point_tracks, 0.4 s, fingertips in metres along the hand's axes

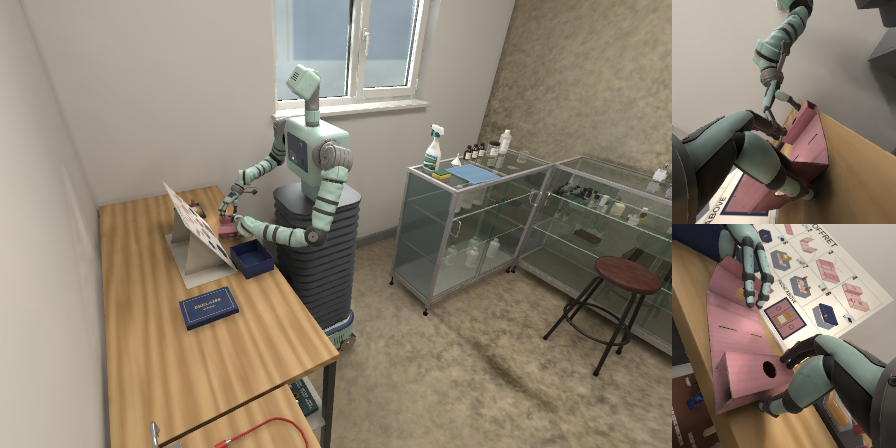R -530 -46 1643, -18 93 34, -52 20 -83, 54, tips 13 6 105, 17 73 106, 3 73 104. L -460 21 1530, -46 52 72, 33 85 -40, 75, tips 13 6 104, 17 -80 107, 4 -84 105. Base. Camera 864, 5 -86 -51
0: (229.6, 190.5, 1.603)
1: (233.7, 212.4, 1.674)
2: (221.9, 215.1, 1.612)
3 thumb: (0.013, 0.006, 0.105)
4 index: (0.017, 0.073, 0.106)
5 middle: (0.003, 0.073, 0.104)
10: (242.1, 213.4, 1.444)
11: (237.4, 236.4, 1.511)
12: (233.1, 218.7, 1.550)
13 thumb: (0.013, 0.006, 0.104)
14 index: (0.017, -0.080, 0.107)
15 middle: (0.004, -0.084, 0.105)
base: (0.000, 0.000, 0.000)

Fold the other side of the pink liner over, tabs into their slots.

0: (229.3, 191.6, 1.604)
1: (233.8, 213.2, 1.676)
2: (222.0, 216.2, 1.615)
3 thumb: (0.013, 0.006, 0.104)
4 index: (0.018, 0.073, 0.106)
5 middle: (0.004, 0.074, 0.106)
10: (241.5, 209.8, 1.449)
11: (236.9, 232.8, 1.517)
12: (232.6, 215.4, 1.554)
13 thumb: (0.013, 0.005, 0.104)
14 index: (0.017, -0.083, 0.106)
